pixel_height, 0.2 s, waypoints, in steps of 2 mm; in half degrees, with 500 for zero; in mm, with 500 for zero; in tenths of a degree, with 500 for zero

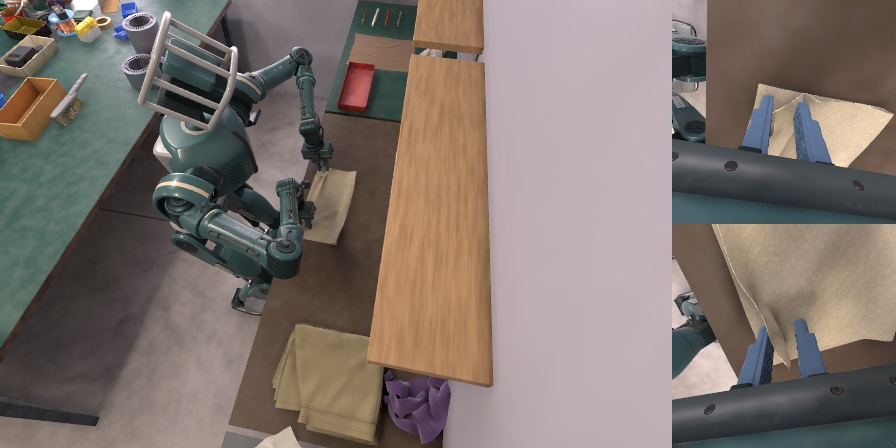R -109 1127 692, 20 98 -4, 96 -20 -18, 22. L -50 1127 960, 20 98 -3, 97 -20 -16, 22. Base. Camera 1929, 0 85 53, 100 0 0

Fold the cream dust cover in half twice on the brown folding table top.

R302225401503500508500 L320166401502500509499 B500500500
